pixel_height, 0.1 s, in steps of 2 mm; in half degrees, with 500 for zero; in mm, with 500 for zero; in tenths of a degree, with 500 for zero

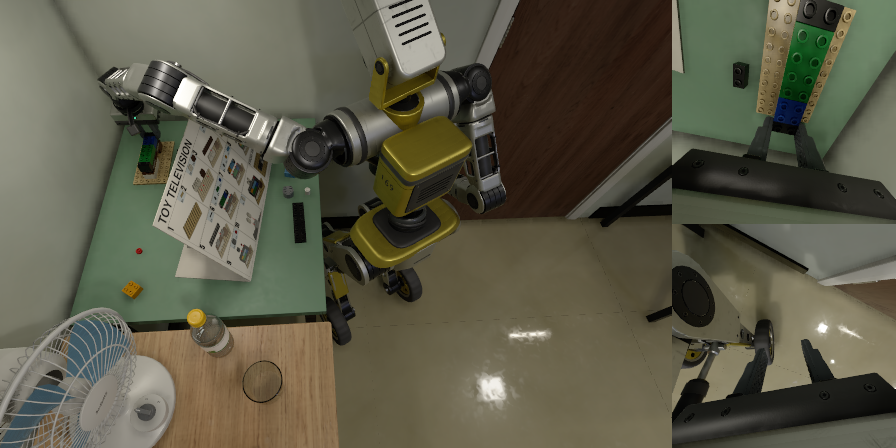R 366 1225 819, 0 100 0, 74 0 67, 48. L -512 853 801, -1 99 17, -100 0 -8, 30. Base. Camera 1677, 3 86 51, 100 -4 0

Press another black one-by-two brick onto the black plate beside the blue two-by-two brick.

R416204226500500500500 L149133412500500500470 B500500500
